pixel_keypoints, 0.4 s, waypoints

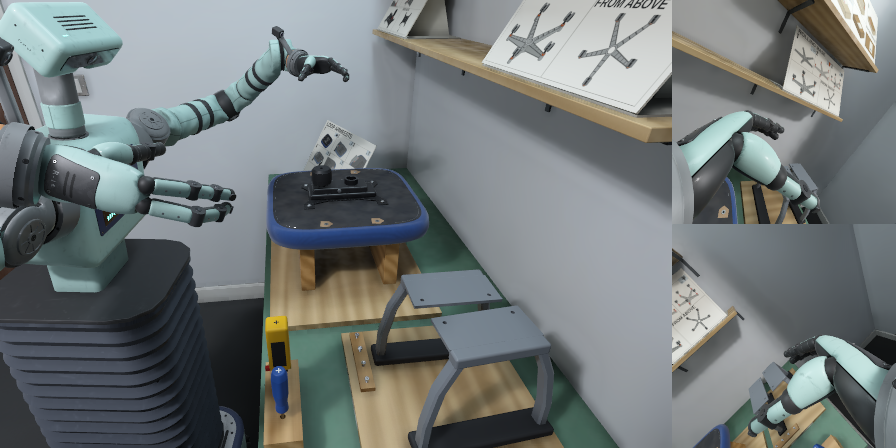R -141 -48 398, 50 -18 85, 77 53 -34, 81, tips 13 -10 103, 18 89 104, 3 90 105. L -29 -337 947, 10 68 -73, -99 9 -5, 81, tips 13 10 103, 18 -89 104, 3 -89 105. Base. Camera 767, 0 -88 -48

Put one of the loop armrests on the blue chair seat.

R216447492318388494386466494 L482248497463281497508275497 B537429415
